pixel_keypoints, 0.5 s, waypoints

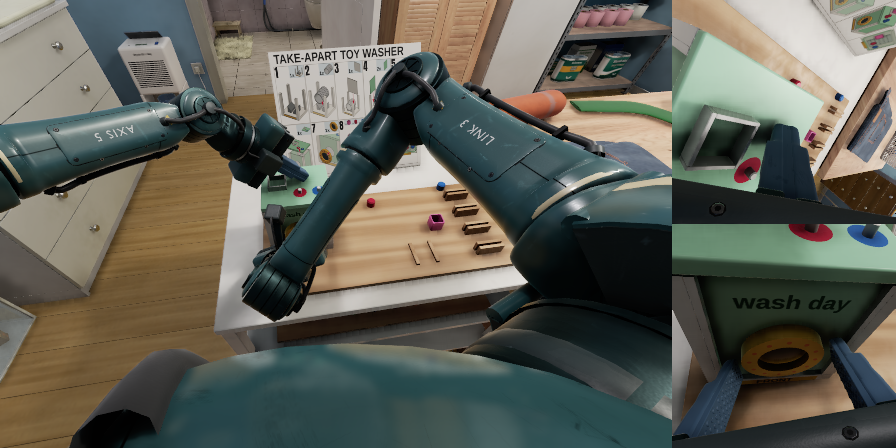R -69 28 570, 6 -28 96, 93 -33 -16, 75. L -68 -96 552, 60 25 76, 64 -72 -27, 0. Base. Head -29 49. Camera 525, 0 -66 -75

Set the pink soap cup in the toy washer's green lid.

R481563450472543459504528474 L397346398460391414451408417 B500500500
